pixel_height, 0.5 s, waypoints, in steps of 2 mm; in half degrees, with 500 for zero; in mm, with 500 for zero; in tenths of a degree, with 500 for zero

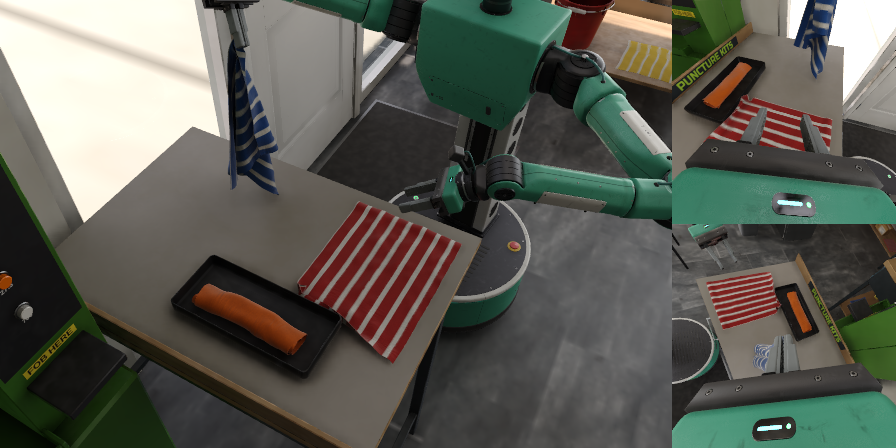R -192 655 1083, 23 74 -63, -67 -35 -66, 2. L 156 917 887, -85 49 18, 28 14 95, 50. Base. Camera 1941, 0 75 66, 100 0 0

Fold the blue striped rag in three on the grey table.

R241040643500500500498
